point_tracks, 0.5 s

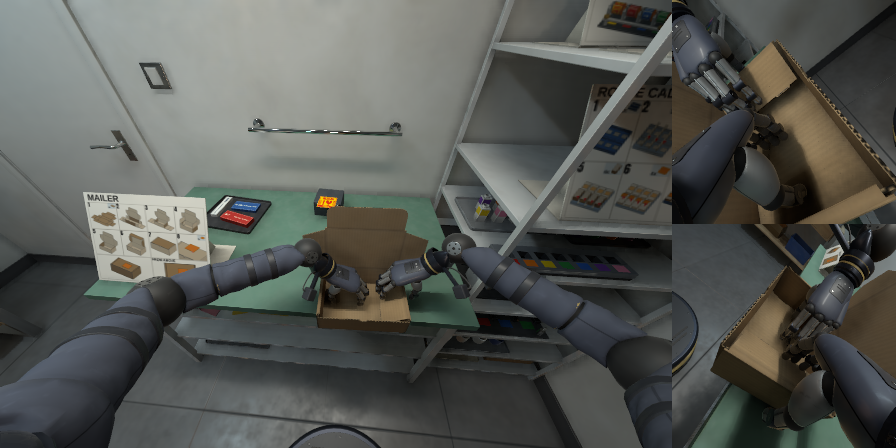R 182 208 652, -1 74 67, -100 -5 3, 72, tips 15 9 125, 21 94 125, 4 99 125, -12 93 122, -27 93 108. L 33 231 679, 1 74 67, -100 -4 6, 63, tips 16 -8 124, 21 -85 126, 4 -85 125, -12 -86 122, -27 -88 109. Base. Head 5 42. Camera 1441, 0 -75 -67
0: (407.0, 269.4, 0.572)
1: (413.6, 295.2, 0.651)
2: (381.7, 293.4, 0.654)
3: (0.015, 0.009, 0.125)
4: (0.021, 0.094, 0.125)
5: (0.004, 0.099, 0.125)
6: (-0.012, 0.093, 0.122)
7: (-0.027, 0.093, 0.108)
10: (346.7, 276.1, 0.599)
11: (332.2, 298.3, 0.682)
12: (359.4, 299.9, 0.677)
13: (0.016, -0.008, 0.124)
14: (0.021, -0.085, 0.126)
15: (0.004, -0.085, 0.125)
16: (-0.012, -0.086, 0.122)
17: (-0.027, -0.088, 0.109)
base: (0.000, 0.000, 0.000)
head: (0.085, 0.730)

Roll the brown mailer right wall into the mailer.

0: (416.4, 273.2, 0.585)
1: (414.4, 298.6, 0.666)
2: (388.1, 295.3, 0.662)
3: (0.015, 0.016, 0.124)
4: (0.021, 0.084, 0.125)
5: (0.004, 0.092, 0.125)
6: (-0.012, 0.085, 0.122)
7: (-0.028, 0.088, 0.109)
10: (345.7, 278.7, 0.607)
11: (331.3, 300.5, 0.689)
12: (357.7, 302.2, 0.685)
13: (0.015, -0.009, 0.124)
14: (0.021, -0.084, 0.125)
